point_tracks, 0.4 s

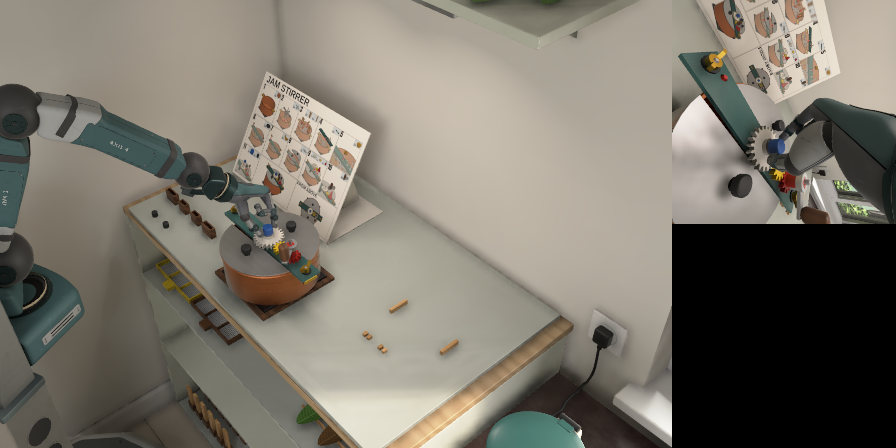R -158 7 1724, 34 85 39, 71 -51 49, 14, tips 15 27 124, 15 68 125, 7 45 63. Base. Camera 1270, -4 -77 -64
0: (244.5, 179.5, 1.677)
1: (259.4, 229.8, 1.716)
2: (270.7, 222.1, 1.733)
3: (0.015, 0.027, 0.124)
4: (0.015, 0.068, 0.125)
5: (0.007, 0.045, 0.063)
base: (0.000, 0.000, 0.000)

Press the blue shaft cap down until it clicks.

0: (245.1, 178.7, 1.674)
1: (258.4, 229.4, 1.715)
2: (271.2, 221.1, 1.732)
3: (0.015, 0.025, 0.124)
4: (0.015, 0.069, 0.125)
5: (0.007, 0.043, 0.071)
